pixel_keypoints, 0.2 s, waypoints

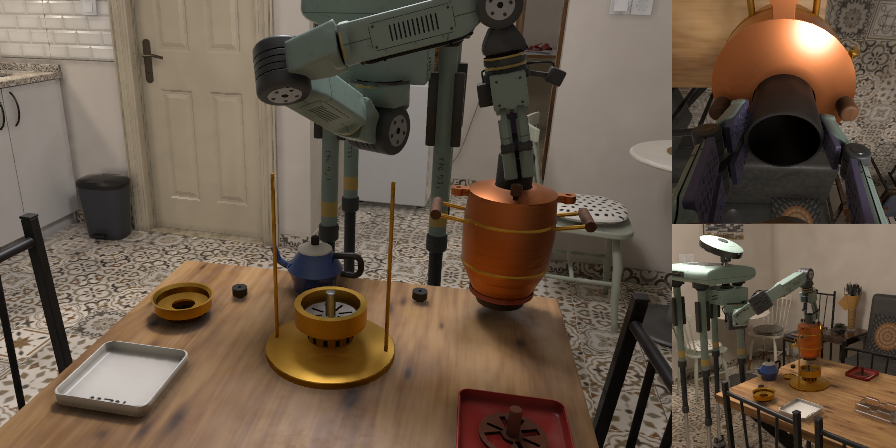R 295 -101 970, 21 93 30, 21 -35 91, 57. Base. Camera 522, 1 -94 -35

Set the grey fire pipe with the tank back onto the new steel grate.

R670277493681395499678381488 B500500500
